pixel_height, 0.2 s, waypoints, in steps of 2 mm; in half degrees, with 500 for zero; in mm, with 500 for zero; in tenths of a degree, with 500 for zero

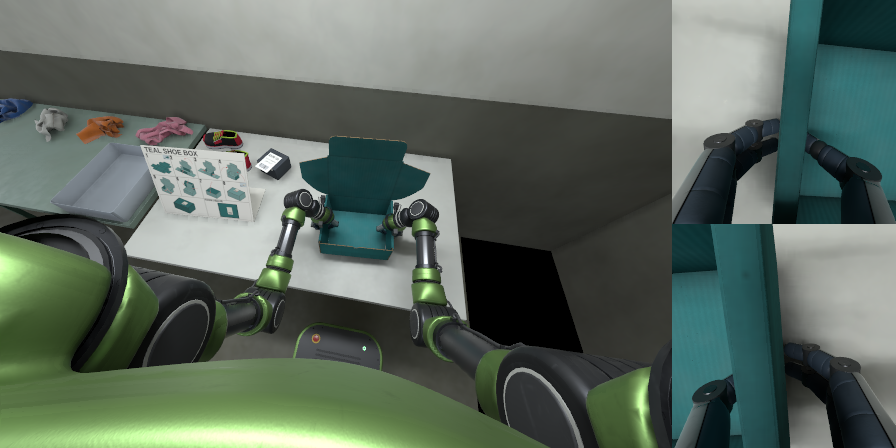R 224 839 445, 4 98 17, 100 -2 -9, 8, tips 0 -17 144, 12 9 145, -12 7 145. L -49 824 468, 2 99 17, 99 0 -11, 15, tips 0 21 143, 12 -11 145, -12 -11 145. Base. Camera 1648, 0 86 50, 100 0 0

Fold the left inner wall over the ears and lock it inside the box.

R387234399500500498498t500501500i500500500m500499499 L323225412500500500485t500480492i500515493m500514493 B500500500
